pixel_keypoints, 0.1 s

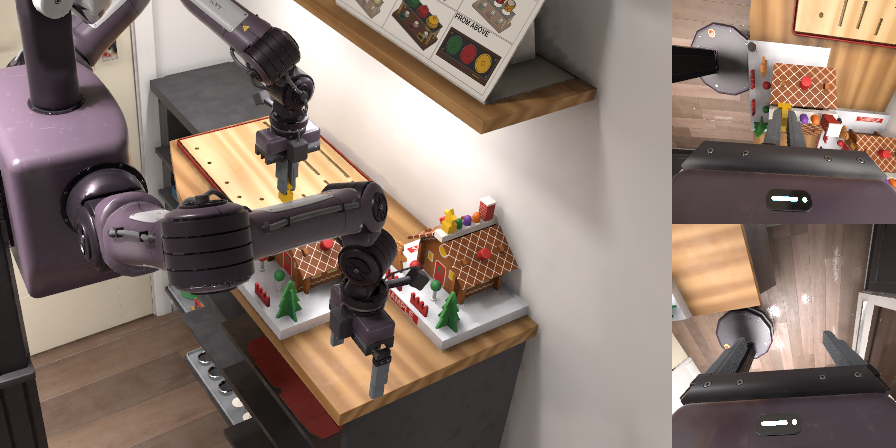R 31 210 1368, -6 80 59, 48 55 -69, 110. L -93 -73 1690, -6 80 60, 84 -28 46, 8. Base. Camera 1169, 6 -80 -59

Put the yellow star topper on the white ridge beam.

R526616500 L456368490458448490449453492 B500500500
